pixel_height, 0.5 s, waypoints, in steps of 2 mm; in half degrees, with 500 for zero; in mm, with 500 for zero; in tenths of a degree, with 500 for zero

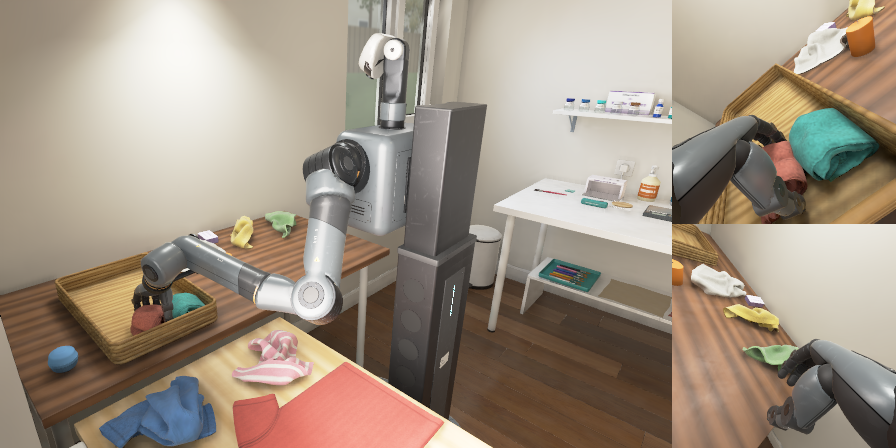R -29 476 1548, 0 100 -1, -95 0 32, 40, tips 17 18 124, 26 76 124, 6 75 125, -15 75 121. L -434 609 908, -1 100 1, 71 1 -70, 69, tips 16 -4 123, 27 -89 124, 6 -89 124, -16 -90 121. Base. Camera 1378, 1 36 93, 100 -2 0

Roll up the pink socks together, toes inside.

Rt500500500i500500500m500500500r500500500 L159316384500500500514t501508500i500493500m500493500r500493500 B500500500
